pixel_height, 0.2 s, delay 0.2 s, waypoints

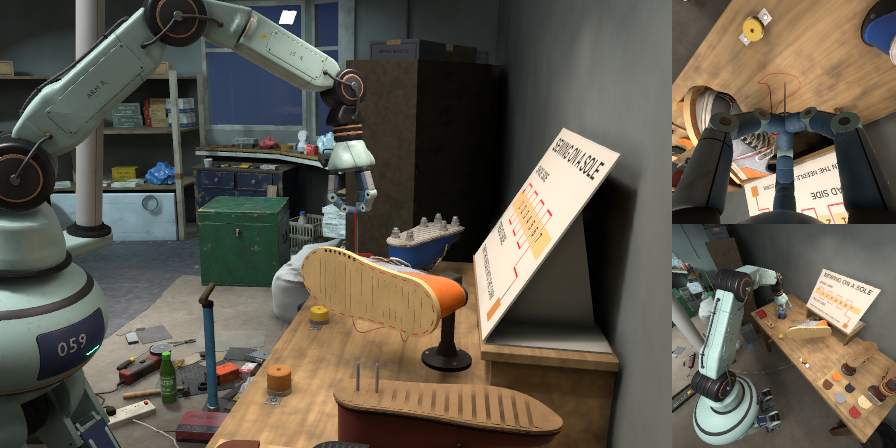R 43 268 1197, 12 99 -12, 98 -9 17, 0, tips 0 -5 134, 6 4 135, -5 4 134. Base. Camera 505, 0 23 97, 100 0 0

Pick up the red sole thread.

R322240177486438518500t500506496i493495494m506495495 B500500500
